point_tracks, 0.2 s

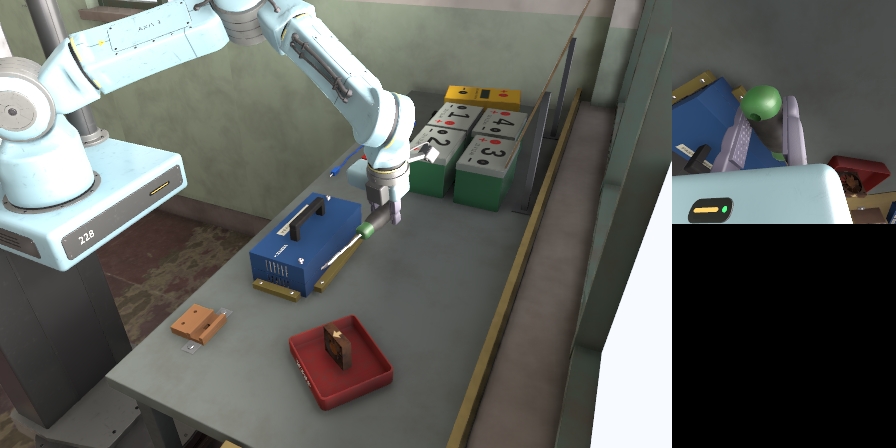R 99 -15 907, 15 74 66, 75 35 -56, 31. Camera 582, -4 -83 -56
0: (385.9, 158.5, 0.828)
1: (380.0, 209.8, 0.921)
2: (403.6, 219.7, 0.893)

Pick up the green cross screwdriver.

0: (381.3, 131.8, 0.795)
1: (382.2, 183.4, 0.893)
2: (402.7, 190.4, 0.871)
